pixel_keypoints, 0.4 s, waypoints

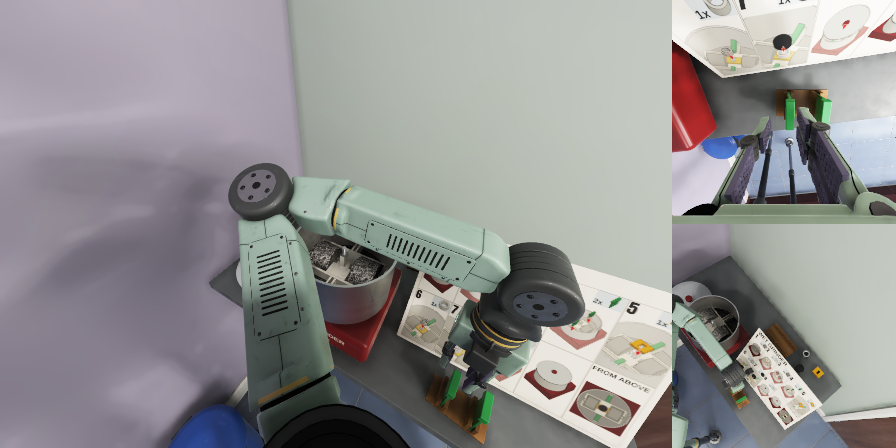R 221 259 403, -1 79 62, 78 39 -49, 33. Base. Camera 581, 0 -78 -62

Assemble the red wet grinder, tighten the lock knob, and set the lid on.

R648678525606708520636739521
